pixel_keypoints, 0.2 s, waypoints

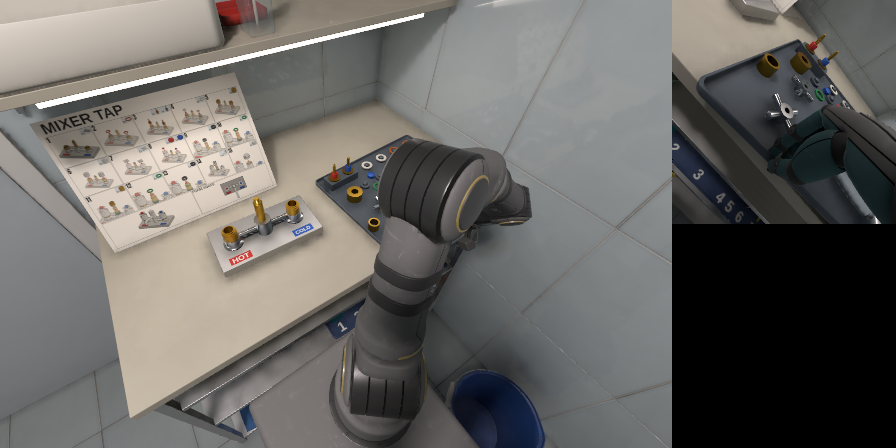R 231 29 727, 0 64 77, -63 -60 50, 0, tips 12 34 104, 19 45 106, 4 45 105. Base. Head -34 50. Camera 591, 0 -64 -76

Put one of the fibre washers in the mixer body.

R616483466605539467597528472t503519492i498489496m500491496 B500500500 E499500
